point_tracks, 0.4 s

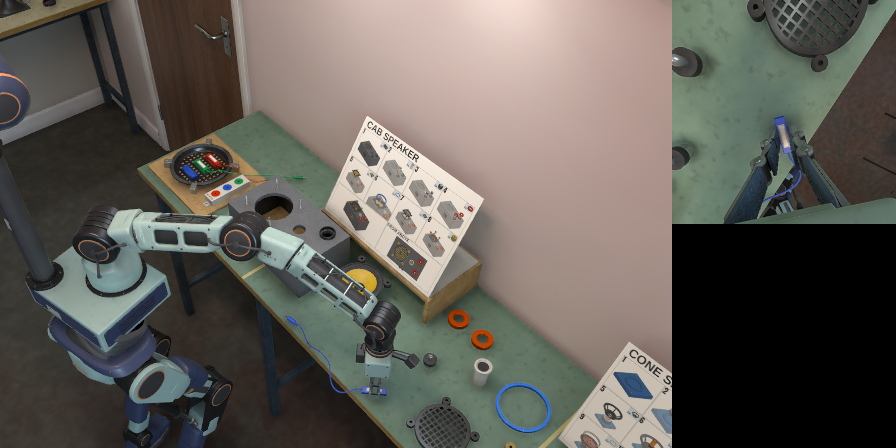R 95 403 1700, -1 69 73, -9 72 -69, 16. Base. Camera 1532, 1 -69 -72
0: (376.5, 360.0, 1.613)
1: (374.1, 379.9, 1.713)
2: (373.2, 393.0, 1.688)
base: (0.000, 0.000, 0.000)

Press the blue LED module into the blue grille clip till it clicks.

0: (376.3, 357.1, 1.605)
1: (373.7, 380.2, 1.699)
2: (373.3, 387.4, 1.685)
